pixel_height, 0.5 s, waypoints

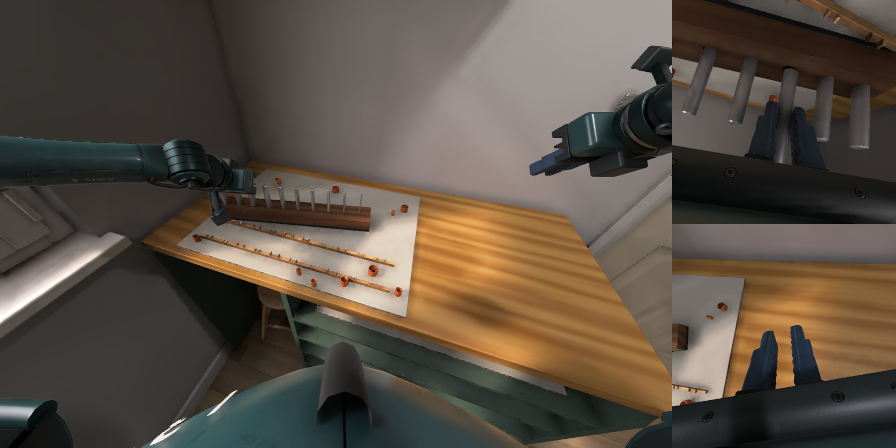R 361 186 351, 2 76 64, 100 0 -2, 15. L -227 321 487, 9 71 70, -99 1 12, 14. Base. Head 1 42. Camera 418, 0 67 74, 100 0 0

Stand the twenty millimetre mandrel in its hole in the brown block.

R545167232 L249191089500500500486 B500500500
